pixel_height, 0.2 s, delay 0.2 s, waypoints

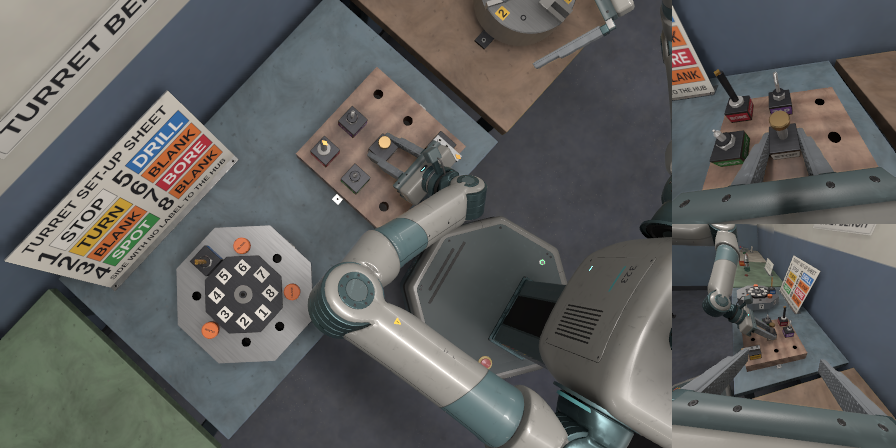R 357 935 422, -75 57 -34, -41 0 91, 128. L 113 1153 245, -55 66 51, 67 0 74, 47. Camera 1221, 1 100 6, 100 -1 0

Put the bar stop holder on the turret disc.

R524028286499498500500 L382144097500500500490
